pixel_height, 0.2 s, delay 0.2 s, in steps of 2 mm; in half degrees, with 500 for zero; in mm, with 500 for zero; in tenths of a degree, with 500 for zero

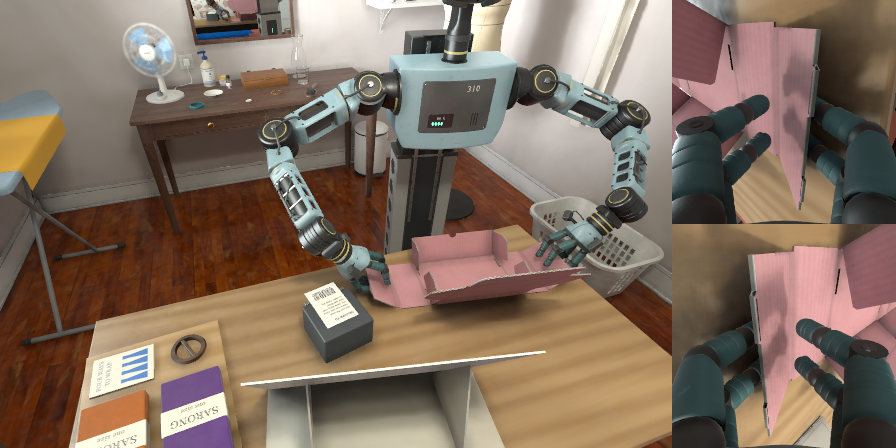R 97 711 719, 67 74 10, 73 -67 10, 20, tips 19 -18 131, 19 17 131, -19 17 131, -19 -17 131. L 551 710 782, -67 74 -9, 73 67 10, 22, tips 19 19 131, 19 -19 131, -19 -19 131, -19 20 131. Base. Camera 1520, -1 60 80, 100 2 0

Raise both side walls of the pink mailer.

R377280404500500498484t500509500i500493500m500492500r500508500 L548260404500500502485t500491500i500507500m500507500r500493500 B500500500
